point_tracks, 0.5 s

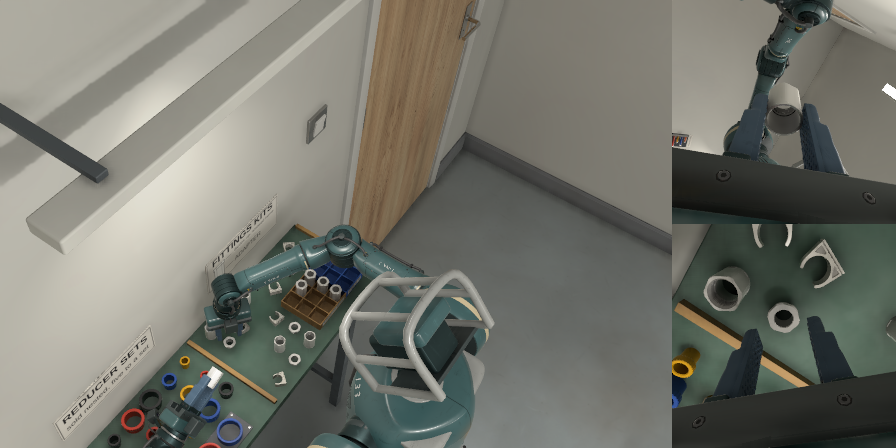R -278 285 1920, -8 61 79, 94 -21 26, 41. L -290 363 1681, 55 -80 24, -29 -46 -84, 29. Base. Camera 1764, 8 -61 -78
0: (226.5, 308.4, 1.825)
1: (216.6, 335.1, 1.912)
2: (239.6, 329.4, 1.928)
10: (175.8, 427.7, 1.652)
11: (203.0, 379.2, 1.660)
12: (212.4, 385.2, 1.702)
base: (0.000, 0.000, 0.000)

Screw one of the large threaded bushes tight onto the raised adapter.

0: (226.3, 316.2, 1.854)
1: (216.8, 342.3, 1.941)
2: (239.4, 336.6, 1.957)
10: (175.8, 427.7, 1.652)
11: (203.4, 379.6, 1.662)
12: (211.9, 384.9, 1.699)
